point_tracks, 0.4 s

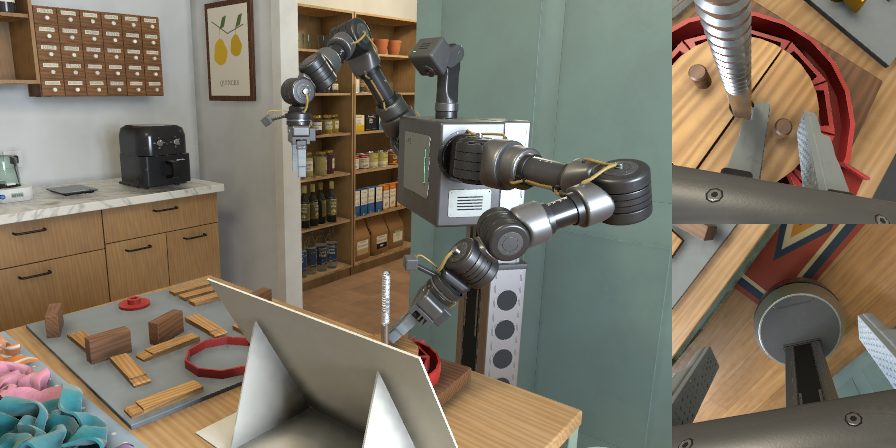R -101 -148 1572, 0 97 22, -19 -22 96, 110. L 117 214 1136, -64 68 35, 28 -22 93, 24. Base. Camera 563, 0 -97 -22
0: (297.3, 124.1, 1.545)
1: (301.1, 171.9, 1.509)
2: (295.1, 165.7, 1.634)
10: (437.3, 292.7, 1.094)
11: (396.3, 327.1, 1.157)
12: (392.2, 335.9, 1.116)
base: (0.000, 0.000, 0.000)

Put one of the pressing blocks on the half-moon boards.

10: (441.1, 285.0, 1.090)
11: (399.8, 320.0, 1.152)
12: (395.8, 328.5, 1.111)
